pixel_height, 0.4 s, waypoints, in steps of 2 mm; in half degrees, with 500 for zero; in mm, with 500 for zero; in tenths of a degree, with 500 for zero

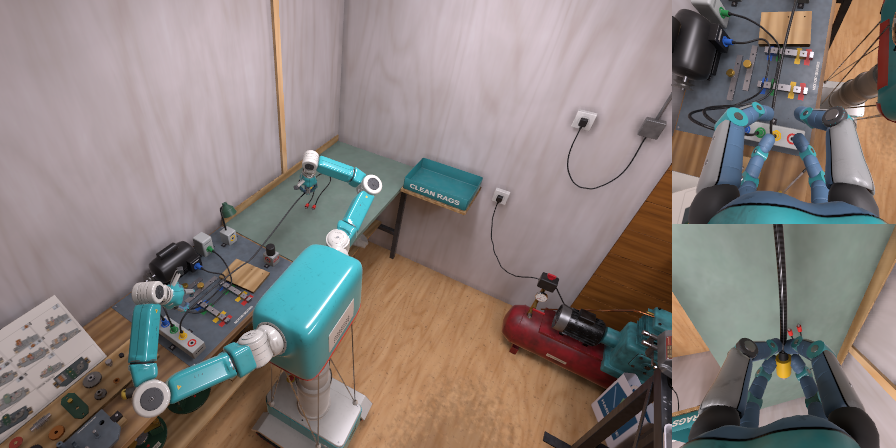R -100 1085 1499, -11 95 29, -16 -30 94, 15, tips 0 -11 123, 9 0 122, 0 17 123, -18 0 124. L -489 1091 848, 15 81 56, 90 -34 25, 35, tips 0 24 123, 24 0 123, 0 -24 123, -24 0 123. Base. Camera 2226, 2 65 76, 100 -4 0

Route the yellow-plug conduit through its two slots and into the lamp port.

R306188574500500500485t500524483i471500475m500464474r537500474 L210272555453520513500t500500500i500500500m500499500r500500500 B500500500
